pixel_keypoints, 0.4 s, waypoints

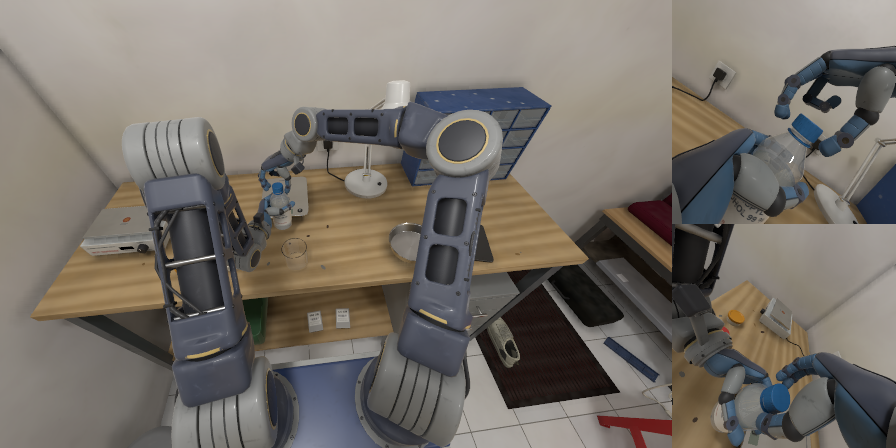R -164 -101 704, -4 70 71, -97 -19 13, 43, tips 12 12 104, 20 67 105, 5 67 105, -9 34 55. L -144 -72 755, 80 -41 44, 59 60 -54, 24, tips 13 -18 103, 18 -59 103, 4 -52 104, -11 -57 101. Camera 659, 0 -66 -75

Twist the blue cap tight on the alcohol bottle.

R434386502450445508431444495t501502500i500498500m500498500r500500501 L413485499454466504449459494t502472492i500514498m500509497r501505499
